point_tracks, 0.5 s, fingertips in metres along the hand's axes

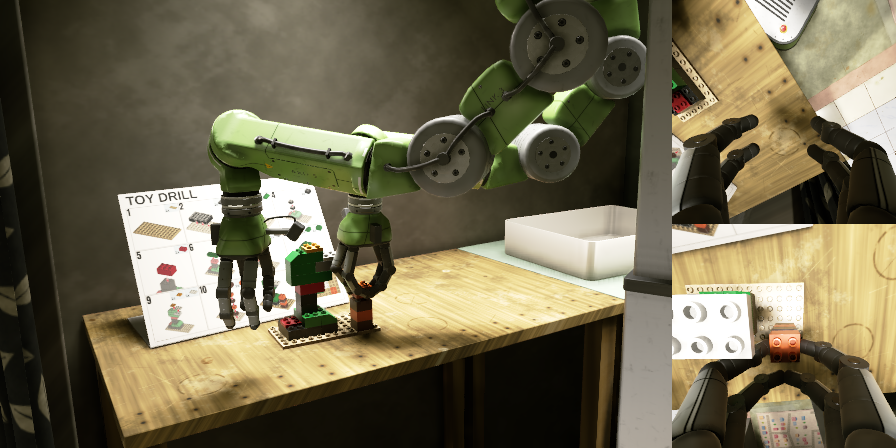R 52 120 1112, 0 96 26, 92 -11 38, 25, tips 19 -19 146, 18 22 146, -18 5 141, -18 -5 141. L -131 131 922, 4 98 20, -14 20 -97, 57, tips 18 37 147, 18 -37 147, -18 -37 146, -18 36 146. Base. Camera 427, -4 -98 -20
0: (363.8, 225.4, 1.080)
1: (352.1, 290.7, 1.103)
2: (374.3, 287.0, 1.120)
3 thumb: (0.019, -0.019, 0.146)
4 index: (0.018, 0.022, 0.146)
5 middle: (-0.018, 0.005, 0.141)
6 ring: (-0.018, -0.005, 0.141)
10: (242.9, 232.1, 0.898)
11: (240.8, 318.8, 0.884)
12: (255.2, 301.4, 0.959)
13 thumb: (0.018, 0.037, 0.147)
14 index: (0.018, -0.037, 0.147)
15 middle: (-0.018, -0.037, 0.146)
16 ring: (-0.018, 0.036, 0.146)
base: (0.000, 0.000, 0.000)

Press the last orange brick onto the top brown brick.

0: (363.6, 228.0, 1.082)
1: (355.7, 292.6, 1.107)
2: (370.4, 290.2, 1.119)
3 thumb: (0.018, 0.006, 0.135)
4 index: (0.018, -0.016, 0.128)
5 middle: (-0.018, -0.012, 0.131)
6 ring: (-0.018, 0.012, 0.131)
10: (242.9, 232.2, 0.898)
11: (240.8, 318.9, 0.884)
12: (255.3, 301.4, 0.959)
